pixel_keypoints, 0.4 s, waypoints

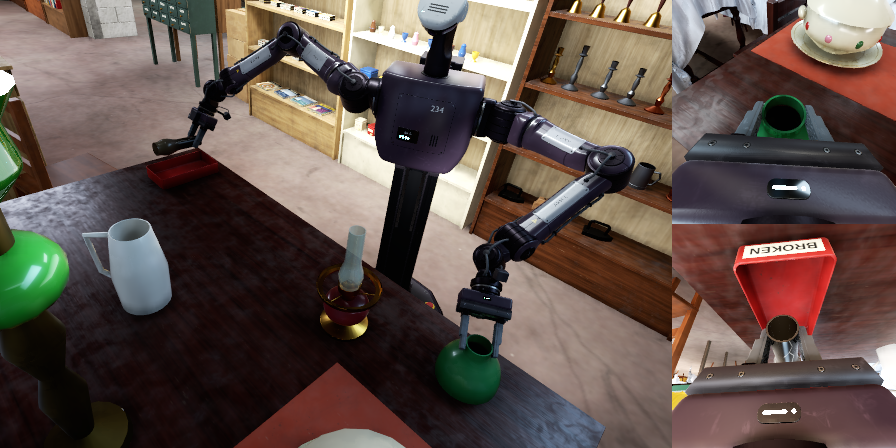R -540 -307 1540, -46 88 15, 71 46 -53, 38. L 310 270 891, -26 88 -40, -96 -22 16, 58. Base. Camera 1596, 9 -81 -58

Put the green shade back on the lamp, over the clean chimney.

R370333500354374498360380502 L656522412623590418659608407 B500500500
